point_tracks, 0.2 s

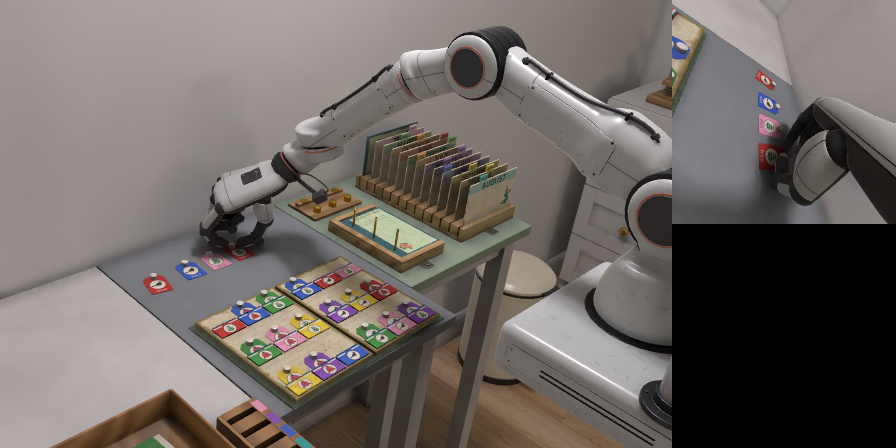R -212 46 1585, -24 77 59, -94 -3 -35, 4, tips 25 48 154, 25 86 157, 8 61 105, -14 57 94, -31 56 84. Base. Camera 825, 9 -87 -48
0: (240.6, 198.8, 1.515)
1: (236.3, 245.6, 1.590)
2: (224.6, 245.4, 1.581)
3: (0.025, 0.048, 0.154)
4: (0.025, 0.086, 0.157)
5: (0.008, 0.061, 0.105)
6: (-0.014, 0.057, 0.094)
7: (-0.031, 0.056, 0.084)
base: (0.000, 0.000, 0.000)

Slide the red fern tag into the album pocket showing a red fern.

0: (240.6, 198.8, 1.515)
1: (235.3, 245.7, 1.589)
2: (225.6, 245.5, 1.582)
3: (0.025, 0.053, 0.154)
4: (0.026, 0.081, 0.157)
5: (0.008, 0.062, 0.106)
6: (-0.014, 0.056, 0.093)
7: (-0.030, 0.056, 0.084)
